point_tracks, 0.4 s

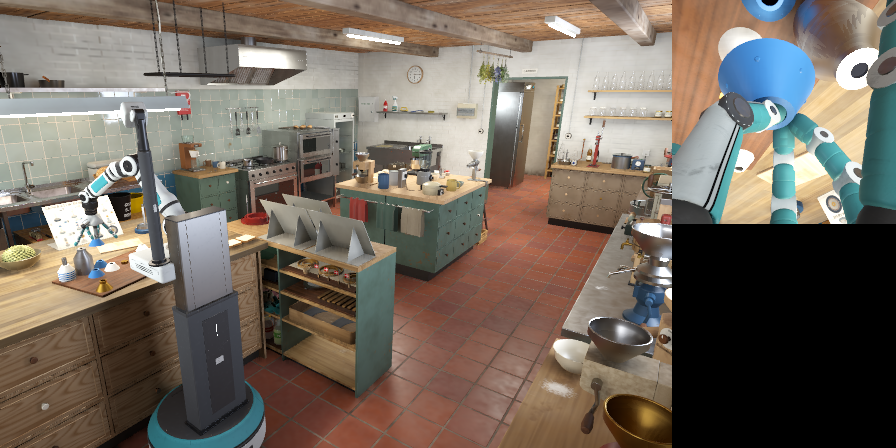R -1317 78 2362, -9 90 42, -62 -38 69, 6, tips 0 -10 146, 99 -32 141, 7 9 146, -7 9 146, -97 -31 142. Base. Camera 975, 0 -96 -30
0: (91.2, 217.3, 2.312)
1: (94.9, 238.2, 2.353)
2: (93.8, 236.3, 2.371)
3: (0.000, -0.010, 0.146)
4: (0.099, -0.032, 0.141)
5: (0.007, 0.009, 0.146)
6: (-0.007, 0.009, 0.146)
7: (-0.097, -0.031, 0.142)
base: (0.000, 0.000, 0.000)

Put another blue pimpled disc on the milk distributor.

0: (70.4, 219.4, 2.253)
1: (74.3, 240.3, 2.299)
2: (73.6, 238.6, 2.313)
3: (0.000, -0.006, 0.143)
4: (0.101, -0.033, 0.140)
5: (0.004, 0.005, 0.143)
6: (-0.004, 0.006, 0.144)
7: (-0.096, -0.031, 0.142)
